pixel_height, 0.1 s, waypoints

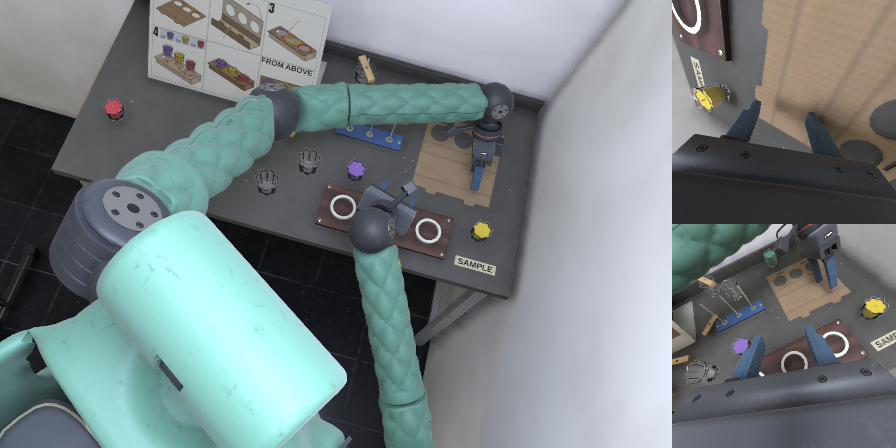R 263 1194 551, 41 62 67, 85 0 -52, 56. L 483 1319 662, 5 89 -45, 24 43 87, 63. Base. Camera 1349, 10 93 37, 99 -10 0

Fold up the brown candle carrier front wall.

R399192155 L472177017490499502495 B500500500
